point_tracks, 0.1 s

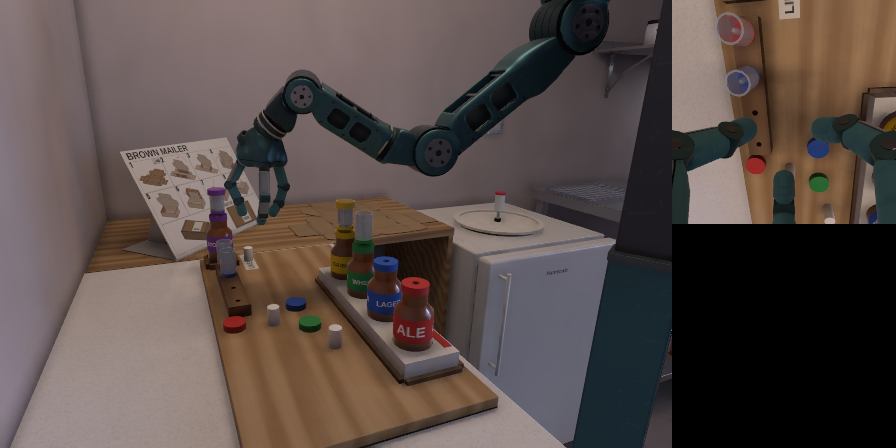R -150 -24 850, -10 95 30, 97 16 -18, 50, tips 0 -33 152, 29 17 152, -29 17 153. Base. Camera 1314, 0 -96 -28
0: (260.8, 149.0, 0.813)
1: (241.2, 208.0, 0.856)
2: (275.0, 213.4, 0.844)
3: (0.000, -0.033, 0.152)
4: (0.029, 0.017, 0.152)
5: (-0.029, 0.017, 0.153)
base: (0.000, 0.000, 0.000)

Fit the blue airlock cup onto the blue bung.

0: (240.3, 162.3, 0.831)
1: (220.9, 219.0, 0.874)
2: (253.8, 225.1, 0.862)
